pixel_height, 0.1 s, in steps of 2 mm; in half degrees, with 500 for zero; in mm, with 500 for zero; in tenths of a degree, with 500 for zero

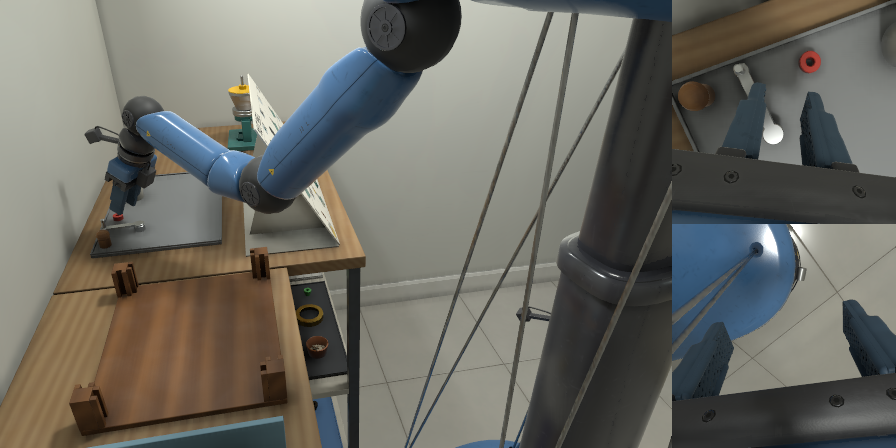R 463 860 849, -4 100 9, 32 -8 94, 94. L -463 501 995, -42 90 15, 33 0 94, 32. Base. Camera 1420, -1 49 87, 100 2 0

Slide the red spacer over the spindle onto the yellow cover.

R549370280 L117201455503500509500 B500500500
